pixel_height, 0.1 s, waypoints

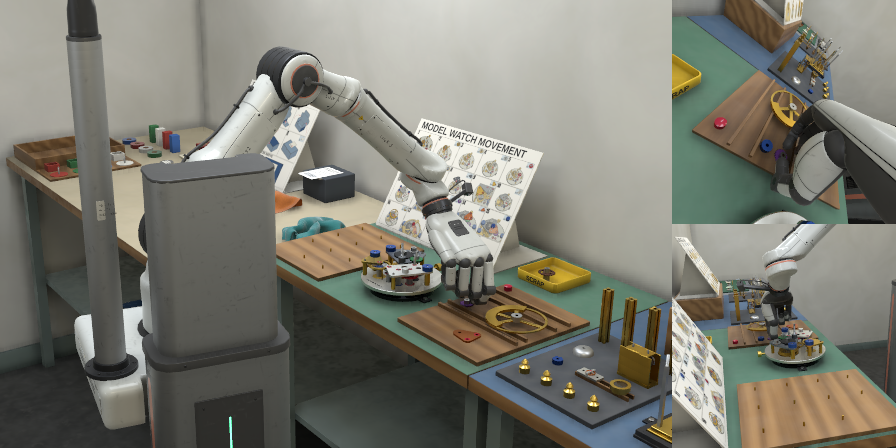R 274 856 1910, 0 100 0, 54 0 -84, 7, tips 24 46 154, 25 87 156, 9 61 104, -14 57 93, -30 55 84. Base. Camera 872, 0 34 94, 100 0 0

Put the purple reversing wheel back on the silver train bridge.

R465301017500500500493t500505501i501495501m500500501r500500501l500500501
